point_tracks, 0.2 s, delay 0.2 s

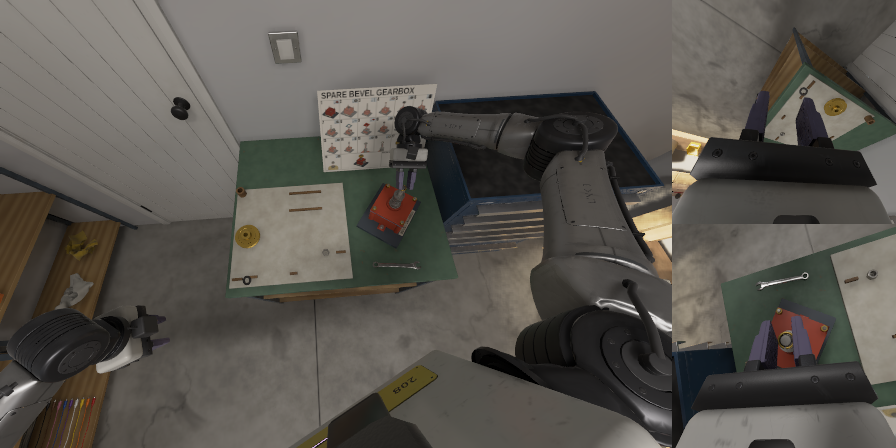R 207 -118 674, -1 94 33, -100 -2 1, 21. L -386 233 477, 0 37 93, -44 -83 34, 36. Base. Head -28 68. Camera 1628, 0 -37 -93
0: (408.5, 141.3, 0.635)
1: (410.5, 183.9, 0.674)
2: (396.9, 183.6, 0.674)
10: (98.7, 338.2, 0.366)
11: (151.9, 319.5, 0.486)
12: (156.1, 345.7, 0.468)
base: (0.000, 0.000, 0.000)
head: (-0.495, 1.188)

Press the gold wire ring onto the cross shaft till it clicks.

0: (406.2, 147.2, 0.657)
1: (406.9, 188.0, 0.697)
2: (396.3, 187.8, 0.697)
10: (99.1, 337.9, 0.366)
11: (152.2, 319.4, 0.487)
12: (156.4, 345.6, 0.468)
head: (-0.492, 1.188)
